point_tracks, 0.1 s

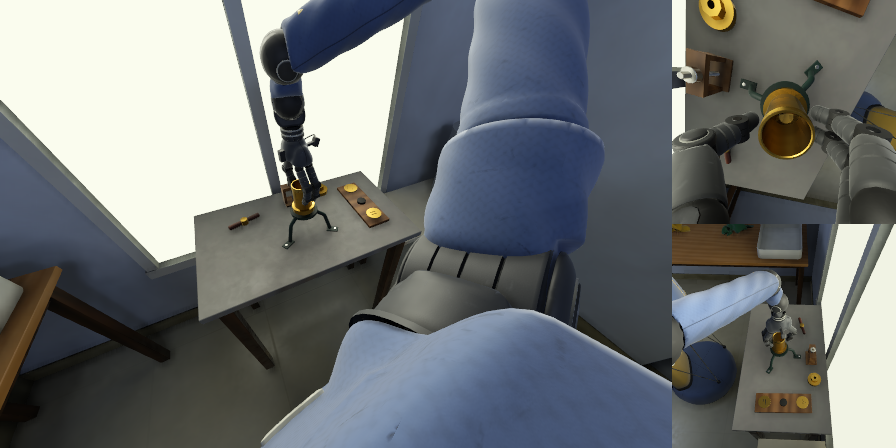R -112 -106 719, 1 70 71, 63 55 -55, 66, tips 0 -45 176, 15 44 178, -15 44 178. Base. Camera 607, 0 -70 -71
0: (295.0, 155.6, 0.634)
1: (292.9, 183.9, 0.742)
2: (307.7, 196.4, 0.695)
3: (0.000, -0.045, 0.176)
4: (0.015, 0.044, 0.178)
5: (-0.015, 0.044, 0.178)
base: (0.000, 0.000, 0.000)

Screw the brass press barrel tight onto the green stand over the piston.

0: (295.2, 155.8, 0.633)
1: (288.9, 186.5, 0.732)
2: (311.5, 194.0, 0.704)
